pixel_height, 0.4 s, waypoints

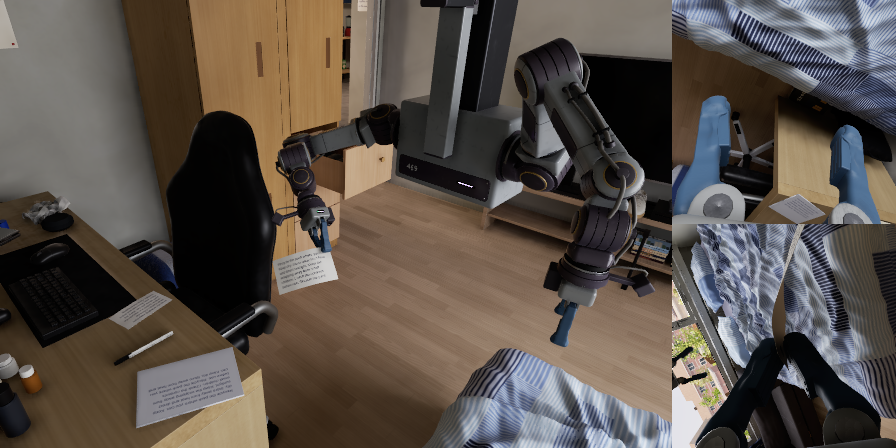R -21 494 814, 31 62 -72, -40 78 49, 1. L 377 459 528, -5 100 -1, -49 -4 -87, 72. Base. Camera 847, 1 47 88, 100 -1 0

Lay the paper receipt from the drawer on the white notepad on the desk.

R323248352500500500499 L561322387500500500500 B607520556
